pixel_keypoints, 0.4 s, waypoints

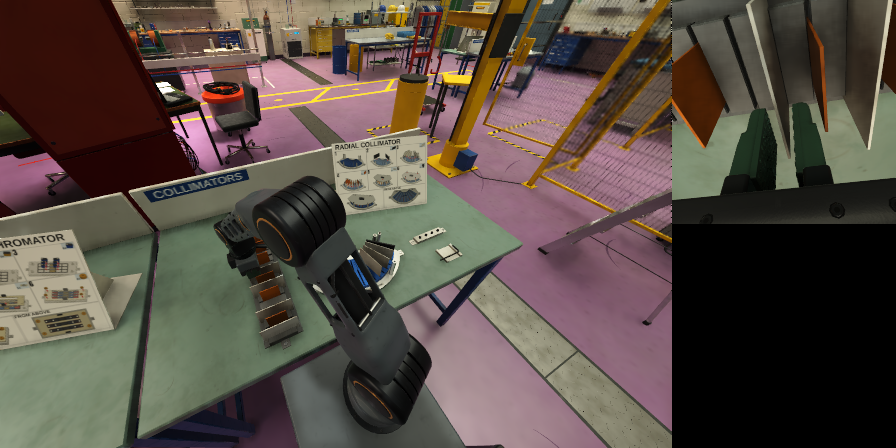R -260 146 703, 0 71 71, 43 64 -64, 16. Base. Camera 674, 0 -71 -71

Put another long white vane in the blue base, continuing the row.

R406532502417565495418573509 B500500500
